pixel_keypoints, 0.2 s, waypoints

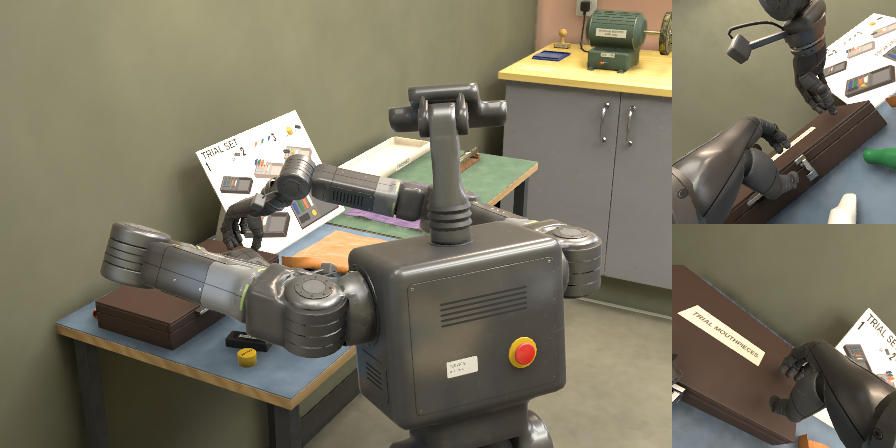R -198 49 1951, -13 88 46, -85 -34 41, 36, tips 15 21 124, 21 72 125, 4 73 125, -12 73 122, -27 75 109. L -197 118 1814, -47 48 74, 51 84 -22, 36, tips 15 -21 124, 23 -72 125, 6 -72 125, -10 -40 66, -21 -39 60. Base. Camera 862, -2 -93 -37

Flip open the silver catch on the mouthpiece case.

R411456501416538501397526500t500500500i500499500m500500500r500500500l500500500 L424546500407607500392567500t500500500i500500500m500500500r500500500l500500500 B500500500
